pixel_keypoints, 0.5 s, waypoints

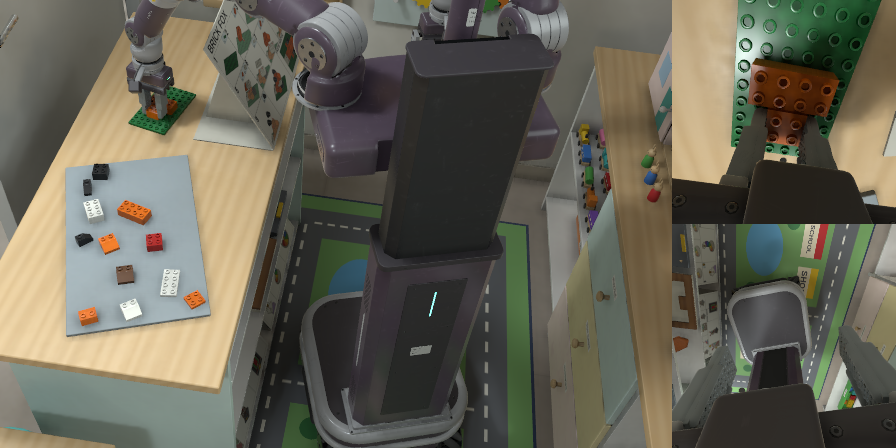R 228 -372 1819, -6 66 75, 98 -10 17, 94. L -430 -273 1875, -7 67 74, 93 31 -19, 30. Base. Camera 2065, 6 -66 -75

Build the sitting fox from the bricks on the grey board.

R606192500574260500621256500 L314272504323335506316331503 B500500500
